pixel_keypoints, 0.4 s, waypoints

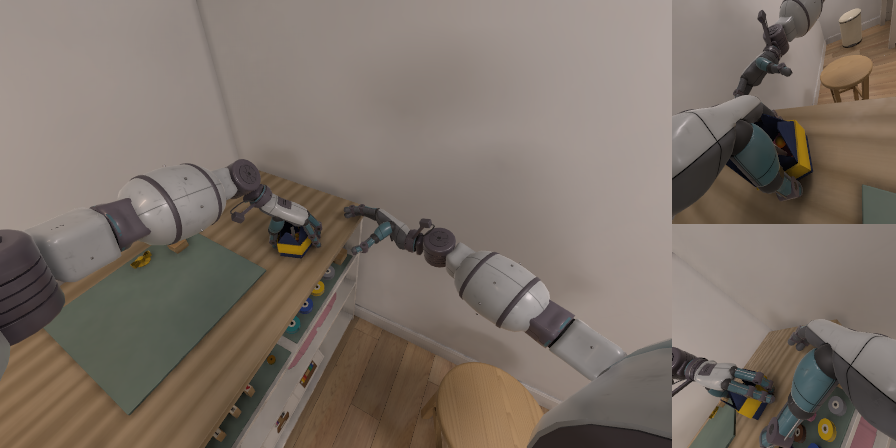R 43 17 832, -98 20 5, -9 -65 75, 119, tips 21 -27 144, 30 143 145, 6 144 146. L -122 53 842, 0 71 70, -99 9 -9, 98, tips 21 -1 153, 34 -125 155, 8 -113 155. Base. Head -24 44. Camera 1464, 0 -72 -69

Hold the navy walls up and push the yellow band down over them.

R553495500t501500499i500500500m500500500 L454482503442529503476523502t499485501i499506501m501506499 B500500500 E500500
